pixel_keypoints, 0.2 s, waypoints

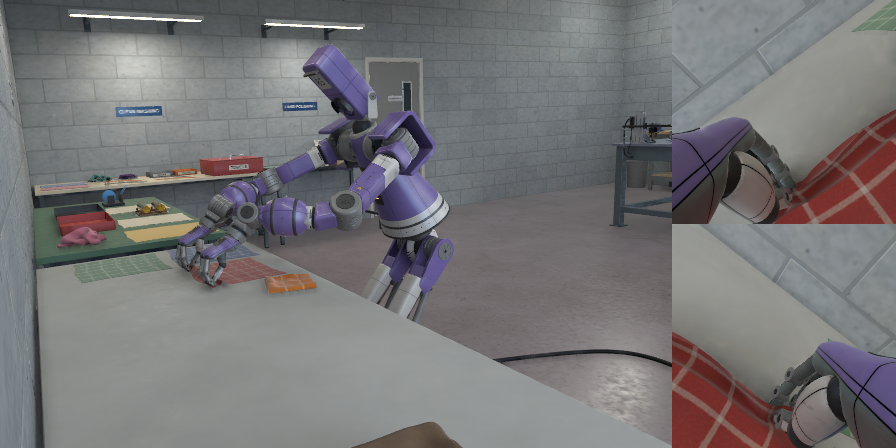R -480 141 1811, -6 99 12, -85 2 -53, 0, tips 17 48 120, 27 57 125, 4 56 124, -13 52 122. L -365 169 1627, -5 99 12, 85 -2 53, 0, tips 14 -47 120, 21 -56 125, 4 -55 124, -13 -54 122. Base. Camera 1257, -5 -98 -18

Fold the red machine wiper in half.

R356511500358564500352565500t502521489i493481491m500493496r500500500 L378527499380586500374587500t505478489i499519492m500506498r500501500 B500501500
